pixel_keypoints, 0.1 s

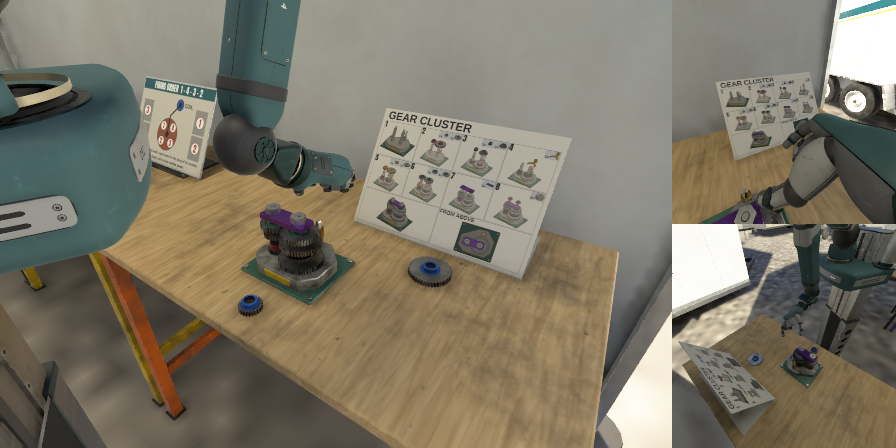R -22 -65 677, -10 29 95, 98 -11 14, 47, tips 15 4 124, 16 89 125, 6 43 74. Base. Camera 529, -2 -85 -53

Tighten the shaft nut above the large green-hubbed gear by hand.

R493400499470448500505442498t501501500i500500500m500500499 B500500500
